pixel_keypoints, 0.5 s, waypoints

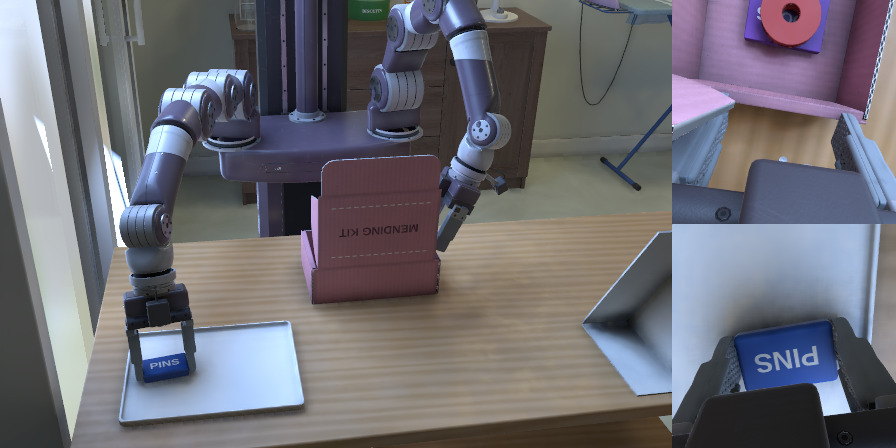R -268 222 1161, 9 98 18, -95 14 -28, 70. L 188 18 1431, -41 84 36, -16 -46 87, 80. Base. Camera 1514, 1 -89 -46

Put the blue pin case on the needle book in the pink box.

R323566503360669502306683503 L623439502587499504602538501 B500500500
